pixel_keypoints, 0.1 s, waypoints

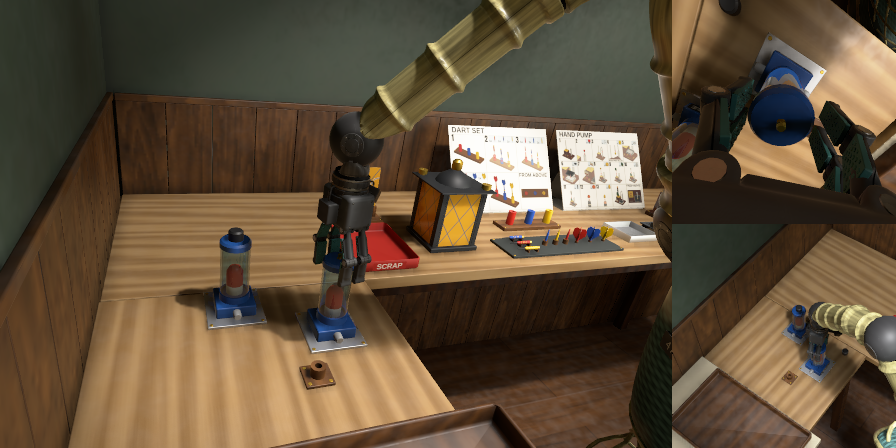R 5 74 817, -12 90 41, 53 41 -74, 72. Camera 550, 11 -90 -41

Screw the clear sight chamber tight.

R510468501482546489522576512
